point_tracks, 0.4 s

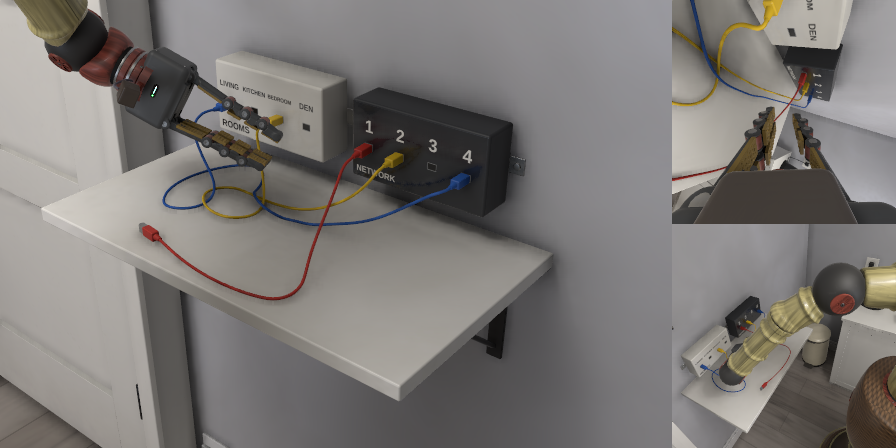R -100 -106 1144, 87 49 2, 47 -82 -34, 28. Camera 582, 0 -88 -48
0: (180.3, 98.1, 1.141)
1: (251.7, 158.3, 1.152)
2: (267.7, 127.5, 1.136)

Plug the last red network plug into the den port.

0: (164.9, 82.0, 1.100)
1: (214.0, 163.9, 1.136)
2: (241.7, 140.5, 1.131)
